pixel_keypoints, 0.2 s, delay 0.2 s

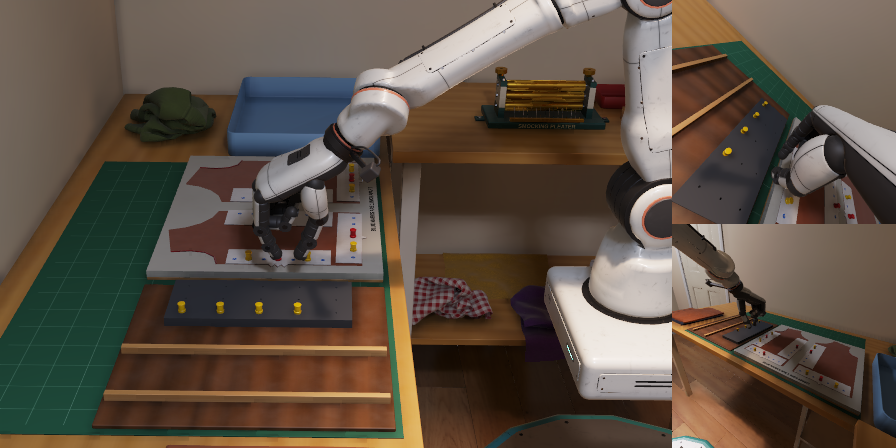R -77 41 1457, -4 83 56, -100 -4 -2, 6, tips 21 47 176, 22 86 178, 9 62 106, -14 57 94, -30 55 84. Base. Camera 785, 1 -89 -46

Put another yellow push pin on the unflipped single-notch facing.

R461486449469583452450583452t500500500i499500500m500500500r500501500l500500500 B500500500
